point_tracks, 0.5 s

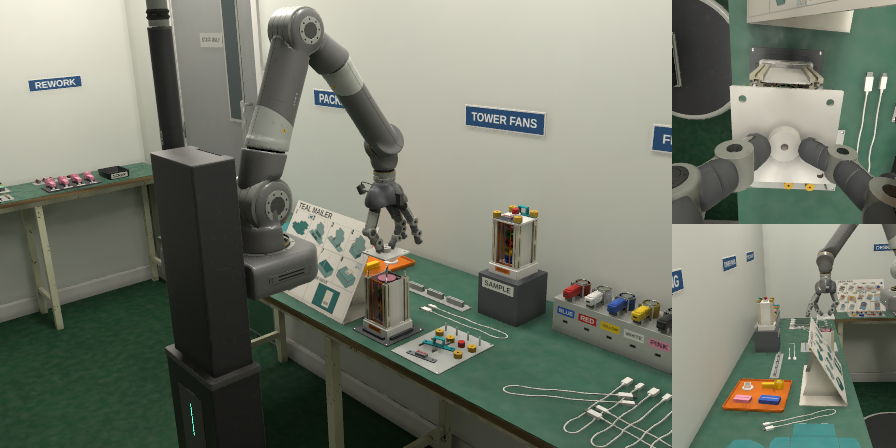R 136 52 1835, 4 95 30, 78 -22 59, 22, tips 0 -23 175, 30 95 176, 0 22 178, -30 95 177. Base. Camera 881, -4 -95 -31
0: (384.0, 199.8, 1.798)
1: (379.2, 244.0, 1.822)
2: (390.4, 240.3, 1.847)
3: (0.000, -0.023, 0.175)
4: (0.030, 0.095, 0.176)
5: (0.000, 0.022, 0.178)
6: (-0.030, 0.095, 0.177)
base: (0.000, 0.000, 0.000)

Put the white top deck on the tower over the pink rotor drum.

0: (384.4, 208.7, 1.806)
1: (381.6, 251.9, 1.835)
2: (388.9, 249.4, 1.851)
3: (0.000, -0.012, 0.172)
5: (0.000, 0.007, 0.172)
